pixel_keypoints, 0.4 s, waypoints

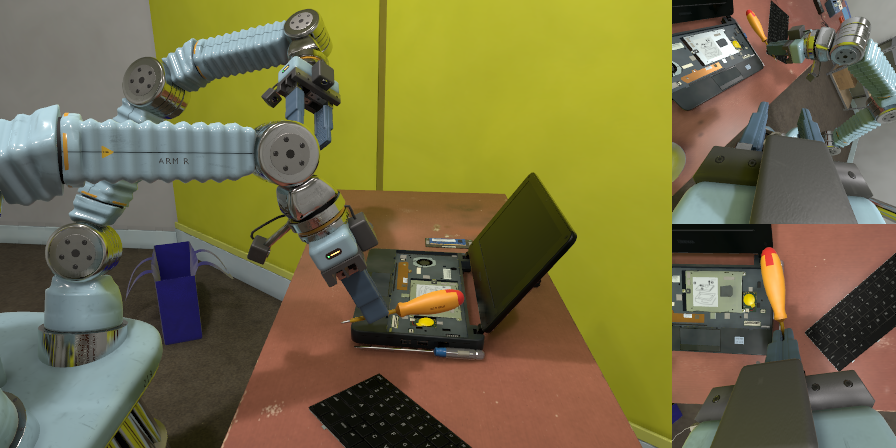R 47 104 660, 48 81 32, 5 34 -94, 4. L -41 -142 825, 4 84 -53, -75 -33 -57, 44. Camera 415, -1 -93 -37

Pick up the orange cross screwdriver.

R448486522511570530518576538 L472281500
